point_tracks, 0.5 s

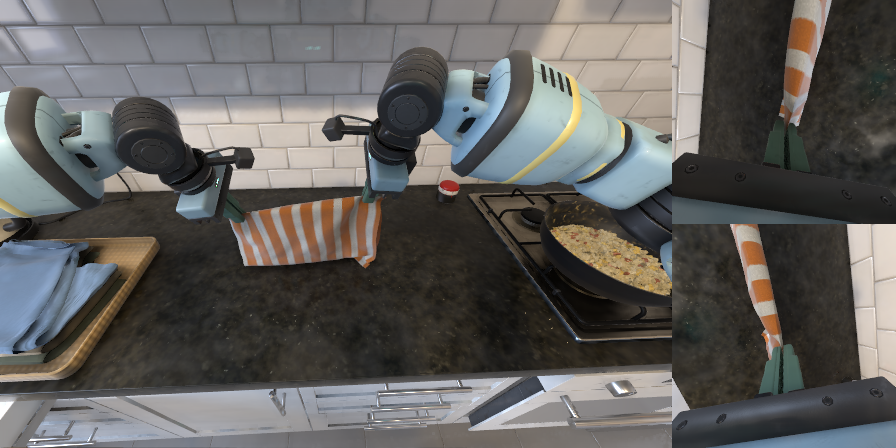R 62 -55 464, -12 44 89, -2 -90 44, 2. L -195 -18 490, 17 44 88, 1 90 -44, 3. Base. Head 0 42. Camera 1411, 0 -74 -67
0: (387.7, 148.4, 0.358)
1: (368.3, 198.8, 0.459)
2: (367.4, 188.8, 0.469)
10: (196.7, 177.9, 0.384)
11: (235.9, 219.1, 0.485)
12: (237.9, 208.9, 0.495)
base: (0.000, 0.000, 0.000)
head: (0.001, 0.731)

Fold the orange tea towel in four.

0: (389.5, 190.9, 0.346)
1: (371.0, 230.3, 0.450)
2: (370.2, 220.4, 0.459)
10: (195.4, 211.5, 0.372)
11: (235.8, 243.9, 0.476)
12: (237.6, 234.2, 0.484)
